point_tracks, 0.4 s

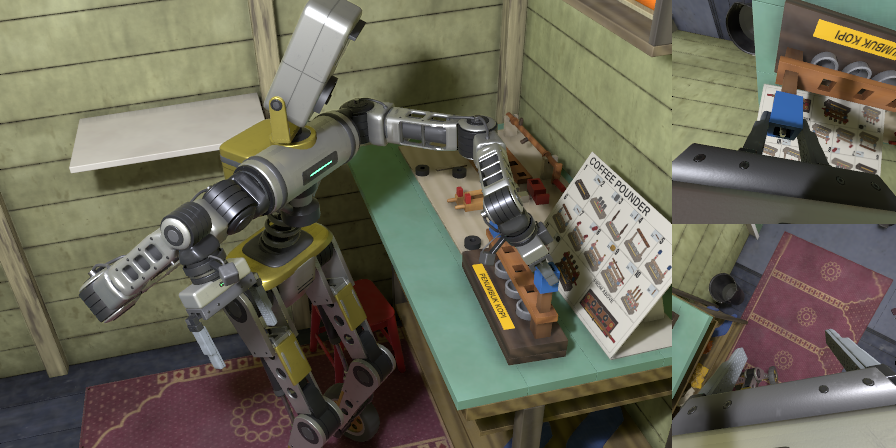R -148 186 1164, 39 88 28, -62 48 -62, 110. L 432 98 1473, 56 64 53, -15 -55 82, 37. Base. Camera 1162, -7 -82 -57
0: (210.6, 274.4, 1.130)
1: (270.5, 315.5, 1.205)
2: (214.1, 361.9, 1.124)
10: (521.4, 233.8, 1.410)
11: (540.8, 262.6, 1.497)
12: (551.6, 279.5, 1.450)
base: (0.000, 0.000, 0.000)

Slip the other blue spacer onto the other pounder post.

0: (210.7, 274.3, 1.130)
1: (270.5, 315.6, 1.205)
2: (214.0, 361.9, 1.124)
10: (519.5, 251.4, 1.435)
11: (539.6, 280.3, 1.517)
12: (548.2, 294.4, 1.479)
